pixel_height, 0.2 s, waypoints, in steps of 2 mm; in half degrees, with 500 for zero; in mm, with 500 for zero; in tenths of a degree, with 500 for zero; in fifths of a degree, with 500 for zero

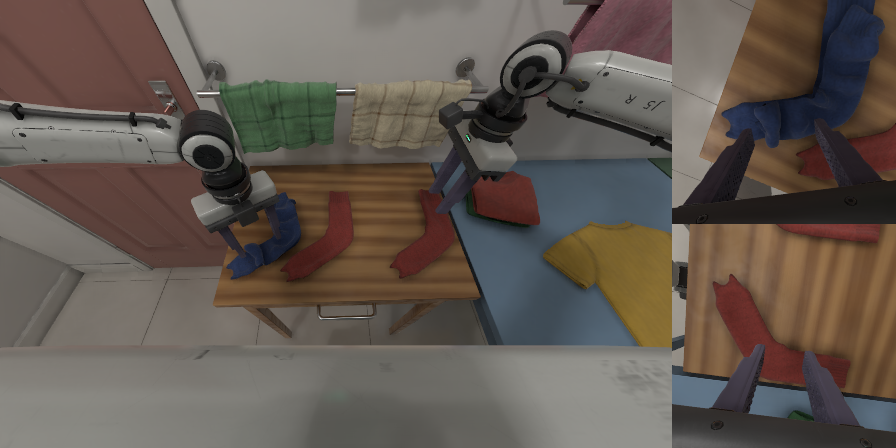R 230 381 326, -8 100 0, -3 0 100, 47. L -174 444 251, -2 100 -2, 82 3 57, 75. Base. Head 0 56. Camera 1329, 0 83 56, 100 0 0

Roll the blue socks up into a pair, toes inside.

R439197474 L262239442500500500490 B500500500 E500499
